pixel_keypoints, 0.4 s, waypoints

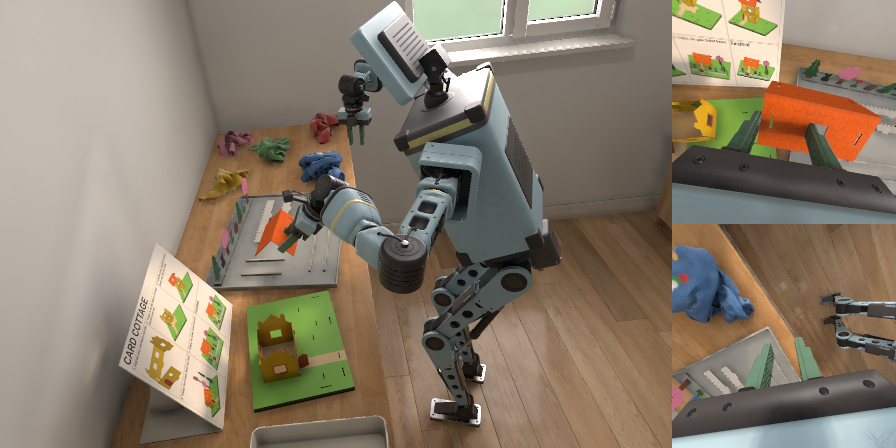R 75 -301 1870, 10 82 57, 95 9 -30, 31. L -136 44 1389, -61 60 51, 11 -58 81, 60. Base. Camera 1036, -10 -82 -57

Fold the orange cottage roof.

R517329500 L475523448449554443446580446 B500500500
